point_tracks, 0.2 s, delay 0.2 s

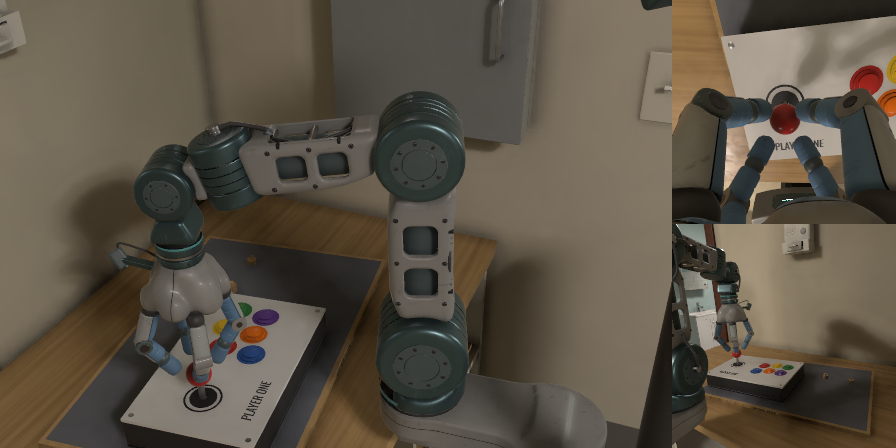R -186 176 1045, 2 86 51, 93 -21 31, 37, tips 0 -29 157, 28 0 157, 0 28 157, -27 0 157. Base. Camera 821, -4 -86 -51
0: (183.7, 281.9, 0.983)
1: (172.9, 362.0, 1.036)
2: (215.5, 350.9, 1.054)
3: (0.000, -0.029, 0.157)
4: (0.028, 0.000, 0.157)
5: (0.000, 0.028, 0.157)
6: (-0.027, 0.000, 0.157)
base: (0.000, 0.000, 0.000)

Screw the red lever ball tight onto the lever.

0: (192.8, 246.7, 0.952)
1: (164.3, 330.5, 0.999)
2: (214.7, 315.6, 1.035)
3: (0.000, -0.035, 0.158)
4: (0.034, 0.000, 0.157)
5: (0.000, 0.035, 0.157)
6: (-0.034, 0.000, 0.157)
